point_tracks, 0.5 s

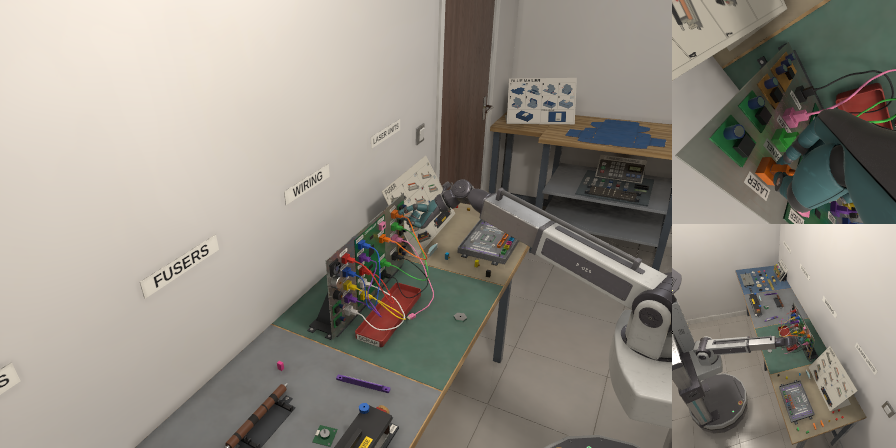R 231 -36 1823, -99 -11 13, -4 90 43, 0, tips 12 44 120, 16 62 122, 7 33 70, -8 29 64, -17 31 56. Base. Camera 1964, -6 -88 -47
0: (434.7, 216.4, 1.808)
1: (400.6, 210.2, 1.819)
2: (400.1, 215.4, 1.827)
3: (0.012, 0.044, 0.120)
4: (0.016, 0.062, 0.122)
5: (0.007, 0.033, 0.070)
6: (-0.008, 0.029, 0.064)
7: (-0.017, 0.031, 0.056)
base: (0.000, 0.000, 0.000)

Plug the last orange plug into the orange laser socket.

0: (433.6, 214.9, 1.811)
1: (399.5, 209.4, 1.819)
2: (399.0, 214.5, 1.828)
3: (0.020, 0.073, 0.103)
4: (0.023, 0.026, 0.105)
5: (0.007, 0.032, 0.070)
6: (-0.008, 0.029, 0.063)
7: (-0.017, 0.031, 0.057)
